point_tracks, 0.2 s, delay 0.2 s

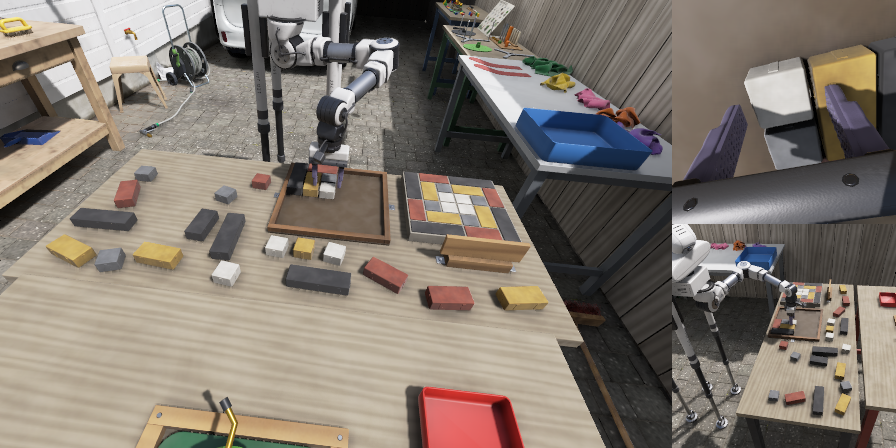R -27 -129 957, -7 73 68, -99 -11 2, 64. Base. Camera 1405, 6 -73 -68
0: (328.5, 146.0, 0.876)
1: (339.8, 182.7, 0.956)
2: (312.8, 179.6, 0.958)
base: (0.000, 0.000, 0.000)

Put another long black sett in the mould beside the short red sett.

0: (318.2, 141.8, 0.841)
1: (330.8, 180.2, 0.921)
2: (302.8, 177.1, 0.923)
